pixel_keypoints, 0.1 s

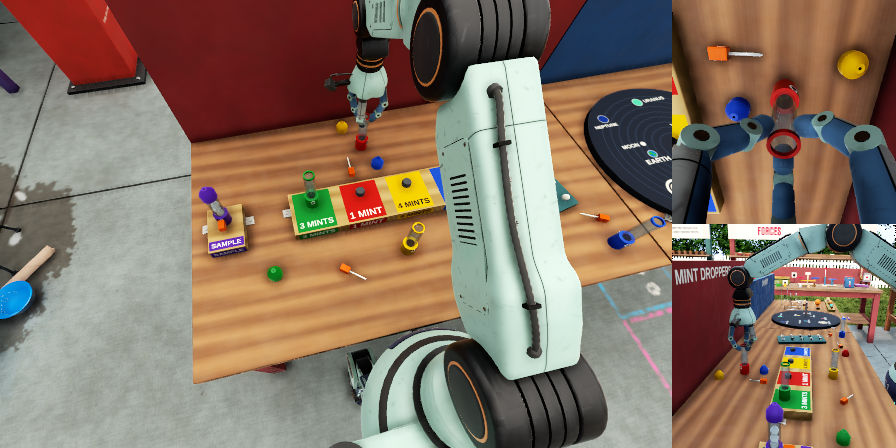R 74 -280 790, 0 47 88, 29 -84 45, 20, tips 0 -18 145, 15 9 145, -17 9 146. Base. Head -14 62. Camera 685, 0 -47 -88

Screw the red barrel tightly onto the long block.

R529279450525348461525337453t500515492i482490489m520489488 B500500500 E501500
